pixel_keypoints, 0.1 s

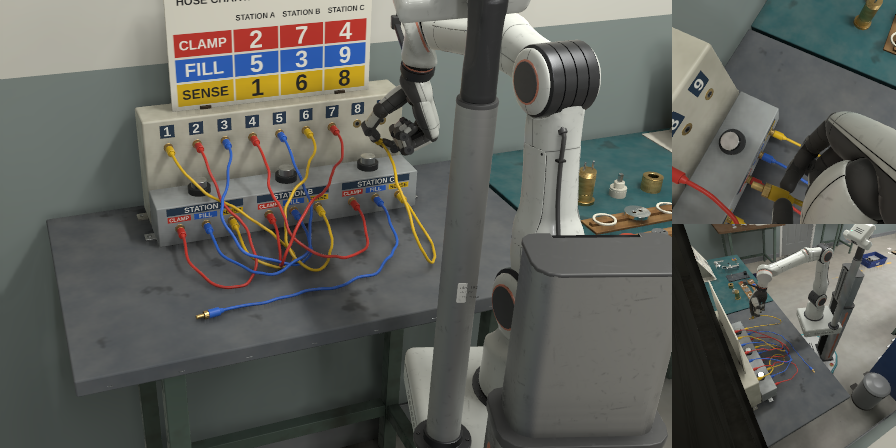R 81 -160 1785, -67 61 41, 71 40 58, 0, tips 24 51 154, 26 80 155, 9 64 89, -15 61 79, -31 60 72. Base. Camera 926, 2 -87 -49

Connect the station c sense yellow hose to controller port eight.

R577324527533376530538380527t503517492i503486492m500500500r500500500l501500500 B500500500
